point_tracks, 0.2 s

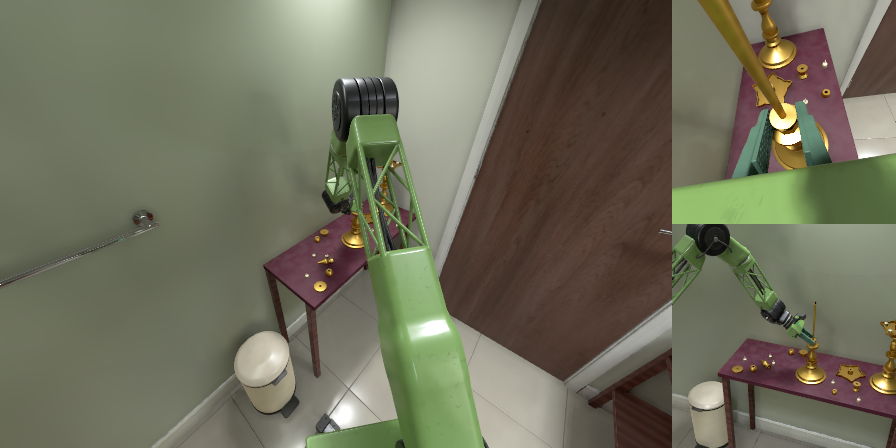R 109 -78 1161, 46 9 88, 82 33 -46, 29. Base. Head -9 35. Camera 1505, 0 -81 -58
0: (347.0, 203.3, 1.055)
1: (352.8, 205.7, 1.173)
2: (361.5, 208.7, 1.150)
base: (0.000, 0.000, 0.000)
head: (-0.150, 0.619)

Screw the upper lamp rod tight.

0: (345.5, 203.9, 1.065)
1: (355.5, 207.6, 1.171)
2: (359.1, 209.1, 1.160)
head: (-0.148, 0.620)
